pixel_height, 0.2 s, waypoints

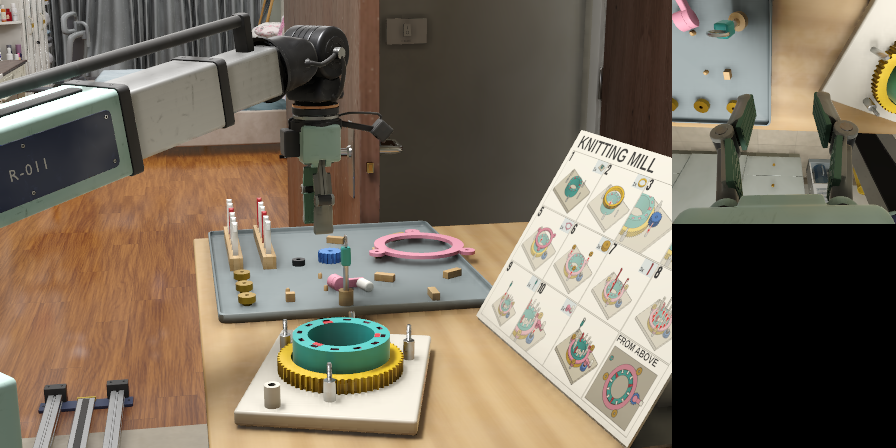R -29 327 1326, 0 100 -1, 25 -1 -97, 54. Base. Camera 479, 0 24 97, 100 1 0

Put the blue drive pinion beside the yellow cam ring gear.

R320211148501517500500 B500500500
